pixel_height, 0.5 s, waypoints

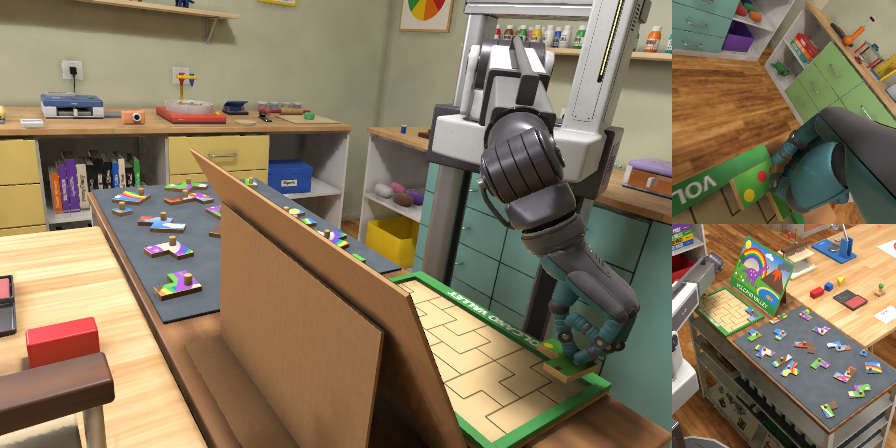R 314 302 468, -2 100 0, 89 2 -46, 2, tips 15 40 122, 24 62 122, 6 51 122, -8 30 72, -17 31 64. Base. Camera 360, 3 34 94, 100 -9 0

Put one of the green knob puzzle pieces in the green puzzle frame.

R575352053501496501498t500503499i499497499m500500500r500500498l501500501 B500500500
